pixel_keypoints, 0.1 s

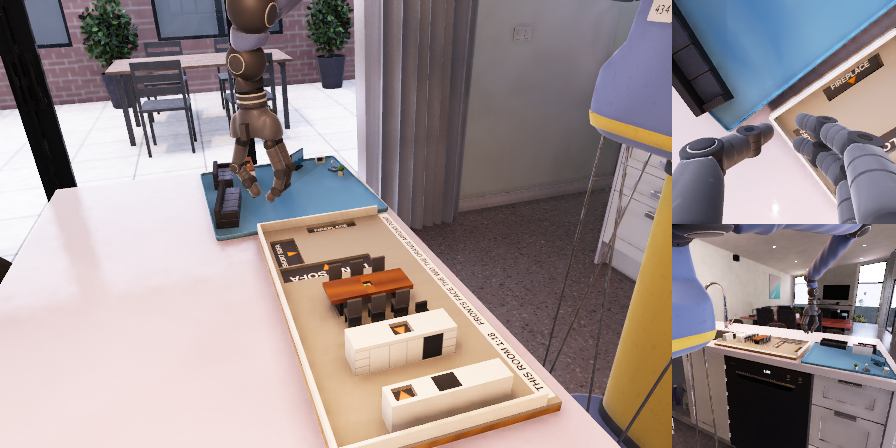R -153 -75 1041, 7 90 44, 92 11 -37, 23, tips 0 -23 176, 15 22 178, -15 22 178. Base. Camera 515, -3 -89 -45

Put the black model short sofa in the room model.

R411356544410434540428436544t500500500i500499500m500500500 B500500500
